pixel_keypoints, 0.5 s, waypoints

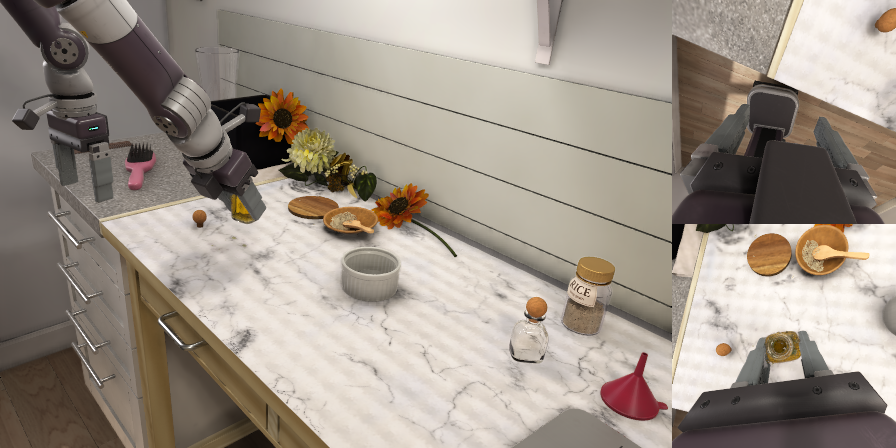R -148 -31 941, 26 56 79, 84 27 -47, 41. L -420 -65 968, -5 90 43, 79 30 -53, 94. Camera 463, 5 -90 -43

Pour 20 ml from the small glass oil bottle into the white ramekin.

R439408439445474445476485455 L241336500
